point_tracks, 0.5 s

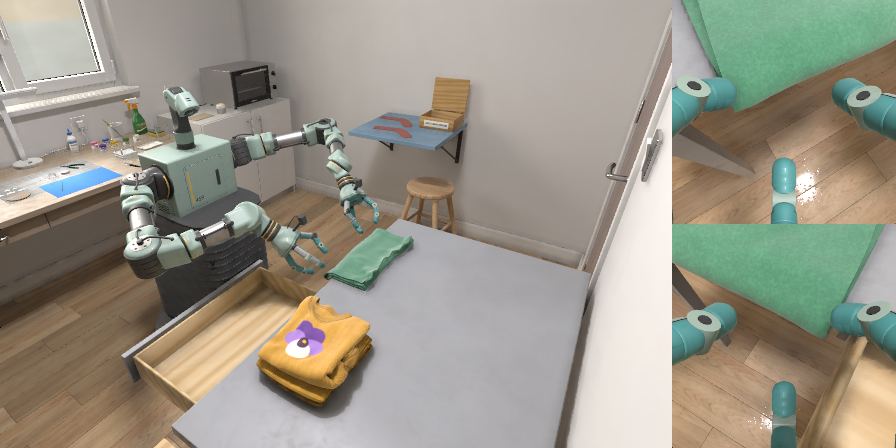R -53 111 1171, 80 55 23, -37 77 -52, 66, tips 0 -41 147, 35 20 147, -35 20 147. L 94 2 1351, 35 88 -33, -66 -1 -75, 67, tips 0 41 147, 36 -20 147, -36 -21 147. Base. Camera 1483, -2 -87 -50
0: (283.0, 238.5, 1.144)
1: (322.5, 248.8, 1.194)
2: (311.1, 272.5, 1.149)
3: (0.000, -0.041, 0.147)
4: (0.035, 0.020, 0.147)
5: (-0.035, 0.020, 0.147)
10: (349.9, 193.6, 1.391)
11: (354.7, 223.5, 1.319)
12: (370.3, 223.8, 1.384)
13: (0.000, 0.041, 0.147)
14: (0.036, -0.020, 0.147)
15: (-0.036, -0.021, 0.147)
base: (0.000, 0.000, 0.000)

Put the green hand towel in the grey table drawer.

0: (293.4, 242.0, 1.151)
1: (333.7, 249.1, 1.205)
2: (320.7, 277.9, 1.151)
3: (0.000, -0.050, 0.147)
4: (0.043, 0.025, 0.147)
5: (-0.043, 0.025, 0.147)
10: (353.8, 200.4, 1.376)
11: (357.4, 230.5, 1.296)
12: (376.2, 230.8, 1.373)
13: (0.000, 0.050, 0.147)
14: (0.043, -0.025, 0.147)
15: (-0.043, -0.025, 0.147)
